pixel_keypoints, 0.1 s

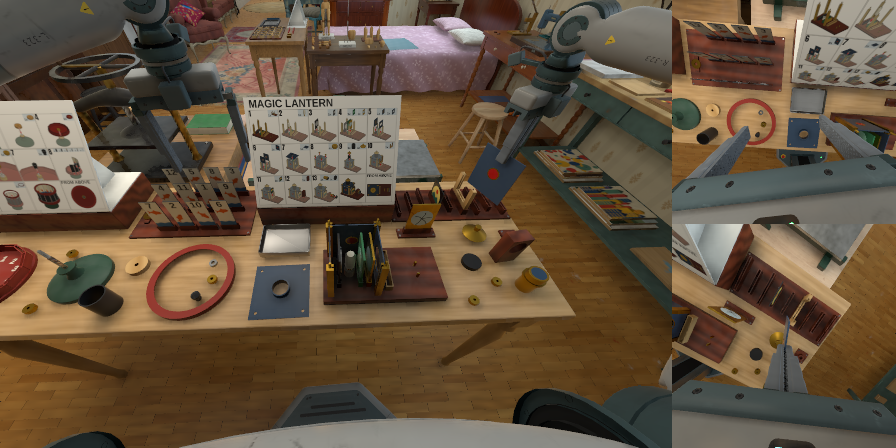R 426 -170 613, 1 64 77, 90 -34 27, 2. L -258 -135 507, 0 65 76, 97 -20 16, 128. Base. Camera 608, 0 -65 -76

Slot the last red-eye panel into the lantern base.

R679330412649408424652405425 L349314500412394500339411500 B500500500
